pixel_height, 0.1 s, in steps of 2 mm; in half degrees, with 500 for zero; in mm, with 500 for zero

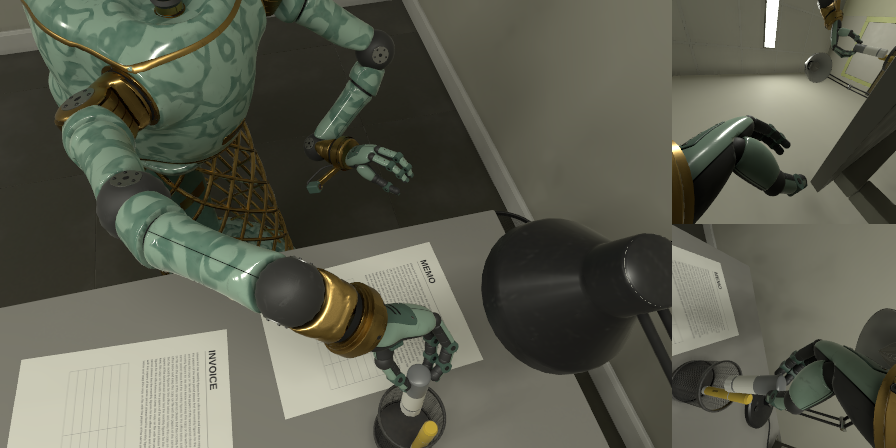R 86 545 171, 25 87 -42, 87 0 50, 18, tips 12 24 104, 18 55 105, 3 54 105. L 116 746 577, 78 26 -57, -21 97 16, 40, tips 13 -13 104, 18 -65 105, 4 -66 105. Camera 1505, 0 84 55, 100 0 0

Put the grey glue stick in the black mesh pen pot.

R420379479499501500485t500512496i500492498m500496498 L398182379500500500499t500500500i500500500m500500500
